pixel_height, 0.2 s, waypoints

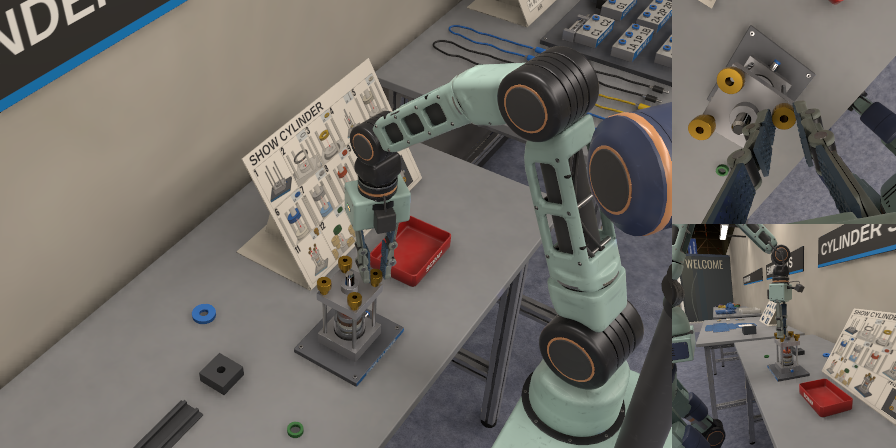R 60 1102 1093, 0 100 0, 96 0 27, 24. Camera 1289, -1 67 74, 100 1 0

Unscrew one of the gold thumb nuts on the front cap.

R375267187500446500492
